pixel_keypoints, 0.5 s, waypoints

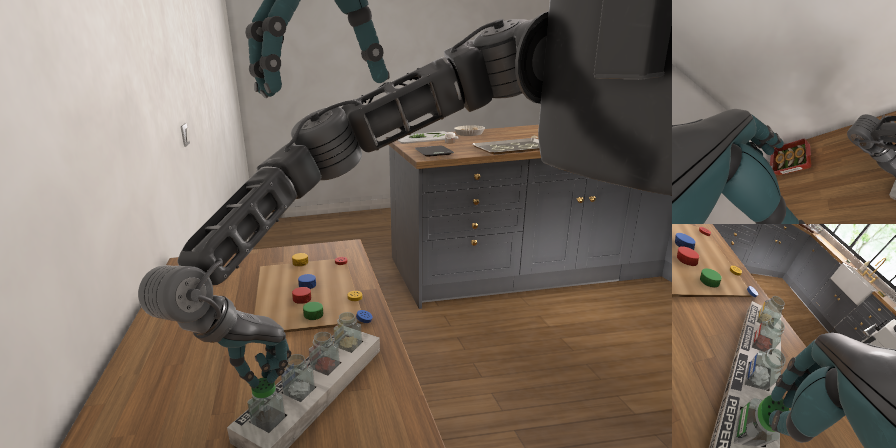R -119 242 729, 7 94 34, 81 -25 53, 10, tips 15 34 124, 24 59 125, 6 60 125, -10 40 66. L -10 -139 426, 6 94 35, 90 -21 39, 96, tips 15 12 123, 21 -106 124, 4 -106 125, -13 -107 122. Base. Camera 591, -6 -94 -35

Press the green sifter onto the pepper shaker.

R418636504417740503436726506t500499501i500502501m499500501r500500500 L478099500 B500500500
